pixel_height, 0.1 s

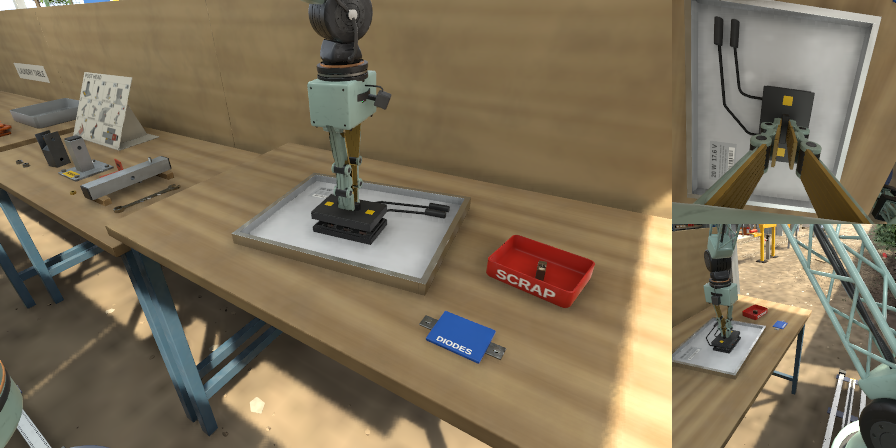R 2 375 745, -1 100 1, -48 1 -88, 10. Camera 457, -3 51 86, 100 7 0

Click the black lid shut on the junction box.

R348197079499500499490
